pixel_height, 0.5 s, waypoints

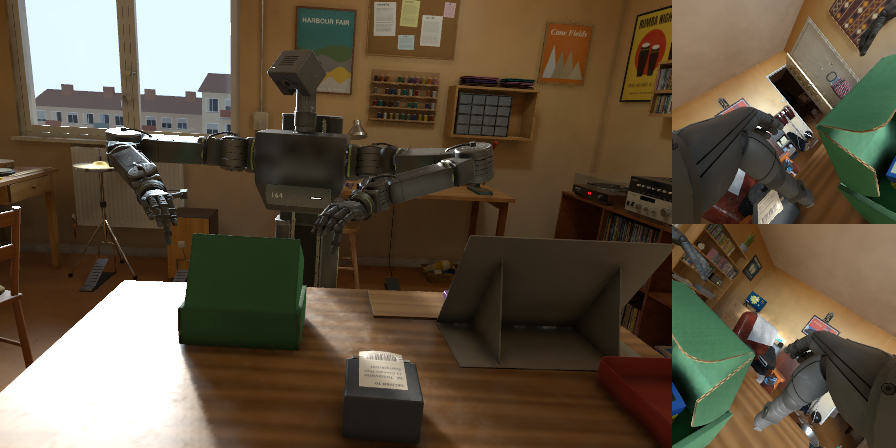R -332 272 918, 35 77 -53, 35 -63 -70, 81, tips 13 -10 103, 18 89 104, 4 90 105, -11 90 102, -24 88 86. L -6 273 914, -36 78 -52, 37 63 69, 81, tips 13 11 103, 18 -89 104, 3 -90 105, -11 -90 102, -24 -88 86. Base. Camera 494, 1 25 97, 100 -6 0

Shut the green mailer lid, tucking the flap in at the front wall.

R177228229517501508491t500510501i500490501m500489500r500490500l500493504 L326245208516492506500t500499500i500501500m500500500l500500500
